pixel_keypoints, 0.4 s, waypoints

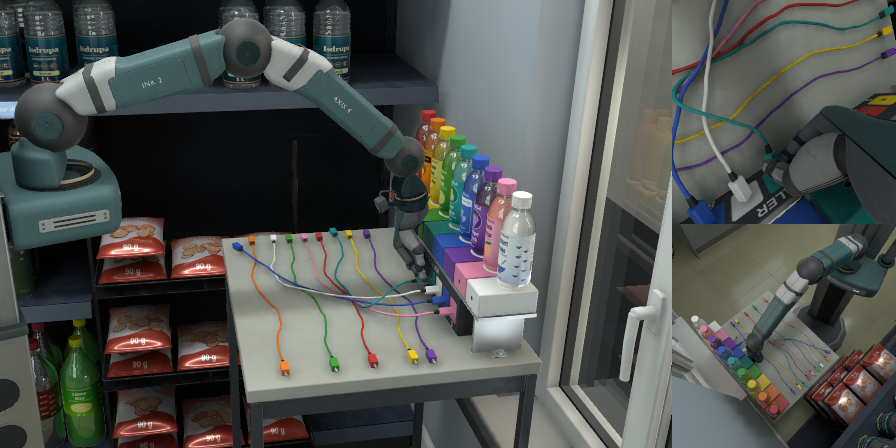R 174 98 1585, 45 88 -16, -29 31 91, 0, tips 27 43 121, 16 61 126, 6 45 63. Base. Camera 752, 1 -92 -39

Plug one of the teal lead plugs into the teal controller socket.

R564494500595572499591576499t492523489i506467484m500500500 B500500500
